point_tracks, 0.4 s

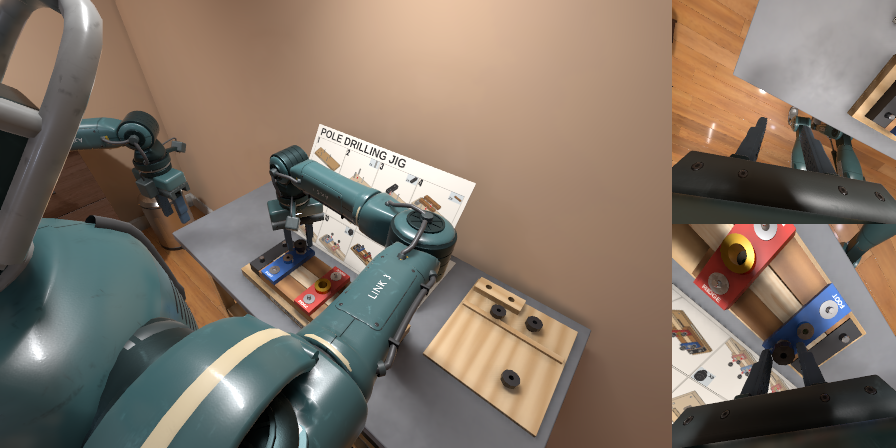R -84 44 748, 2 75 66, -96 21 -21, 34. L -379 -24 760, 2 75 66, 88 30 -37, 47. Base. Camera 618, -2 -75 -66
0: (293.6, 200.9, 0.669)
1: (310.2, 239.3, 0.754)
2: (287.3, 244.4, 0.742)
10: (155.6, 169.1, 0.682)
11: (185.0, 217.0, 0.748)
12: (165.3, 208.9, 0.773)
base: (0.000, 0.000, 0.000)

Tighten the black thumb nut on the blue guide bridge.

0: (293.6, 200.7, 0.669)
1: (304.1, 234.4, 0.767)
2: (293.4, 249.7, 0.729)
10: (155.5, 169.1, 0.682)
11: (184.9, 217.0, 0.748)
12: (165.3, 208.9, 0.773)
